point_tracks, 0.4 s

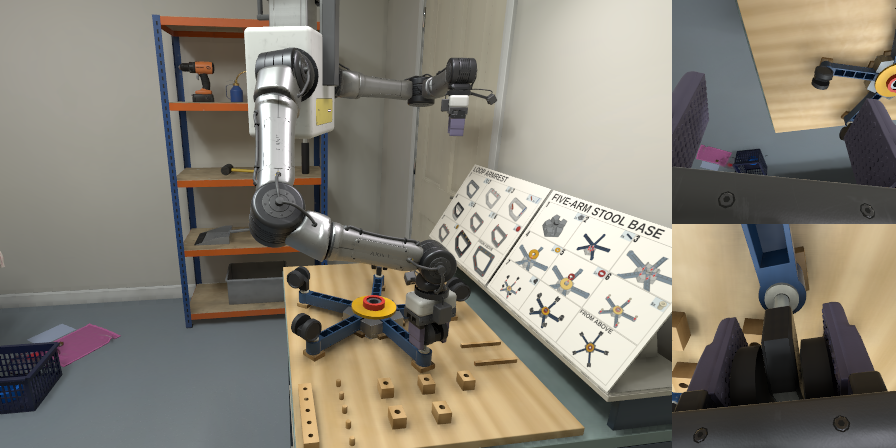R 196 241 886, 0 96 29, 90 -12 42, 49. L 366 -286 1275, -1 96 29, -20 28 -94, 94. Base. Camera 1406, 1 -96 -29
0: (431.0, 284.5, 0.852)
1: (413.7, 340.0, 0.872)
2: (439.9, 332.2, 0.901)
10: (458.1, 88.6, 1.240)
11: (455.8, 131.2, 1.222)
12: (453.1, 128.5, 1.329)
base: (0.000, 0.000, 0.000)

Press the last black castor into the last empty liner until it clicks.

0: (430.6, 288.8, 0.855)
1: (415.3, 343.5, 0.876)
2: (437.8, 336.8, 0.902)
10: (458.2, 88.6, 1.240)
11: (455.8, 131.1, 1.222)
12: (453.2, 128.4, 1.329)
